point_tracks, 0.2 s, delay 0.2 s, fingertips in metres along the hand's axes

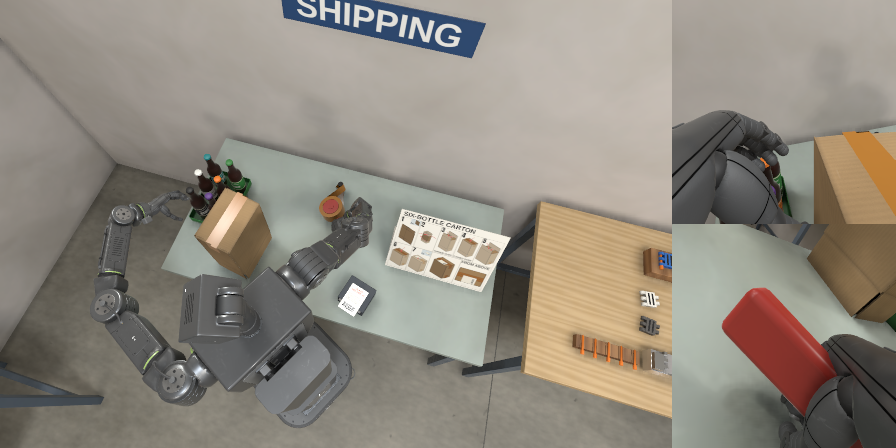R 16 56 1746, 1 51 86, -96 24 -13, 0, tips 0 29 98, 16 27 68, 4 26 68, -8 22 66, -18 32 69. L -537 -54 1365, 63 31 71, -17 95 -26, 64, tips 12 -1 105, 18 -78 105, 3 -77 105, -10 -78 102, -23 -79 90. Base. Camera 2370, 0 -40 -91
0: (338.5, 221.7, 1.643)
1: (340.7, 235.0, 1.747)
2: (336.4, 236.0, 1.745)
3 thumb: (0.000, 0.029, 0.098)
4 index: (0.016, 0.027, 0.068)
5 middle: (0.004, 0.026, 0.068)
6 ring: (-0.008, 0.022, 0.066)
7 little: (-0.018, 0.032, 0.069)
10: (148.5, 195.2, 1.279)
11: (178.5, 218.9, 1.354)
12: (185.0, 196.4, 1.376)
13 thumb: (0.012, -0.001, 0.105)
14 index: (0.018, -0.078, 0.105)
15 middle: (0.003, -0.077, 0.105)
16 ring: (-0.010, -0.078, 0.102)
17 little: (-0.023, -0.079, 0.090)
base: (0.000, 0.000, 0.000)

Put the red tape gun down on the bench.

0: (339.6, 222.2, 1.633)
1: (341.5, 233.3, 1.742)
2: (337.1, 234.4, 1.740)
3 thumb: (0.000, 0.025, 0.099)
4 index: (0.017, 0.030, 0.071)
5 middle: (0.004, 0.029, 0.070)
6 ring: (-0.009, 0.024, 0.069)
7 little: (-0.019, 0.034, 0.071)
10: (148.5, 195.4, 1.279)
11: (178.5, 219.0, 1.354)
12: (185.0, 196.5, 1.376)
13 thumb: (0.011, -0.001, 0.104)
16 ring: (-0.011, -0.078, 0.102)
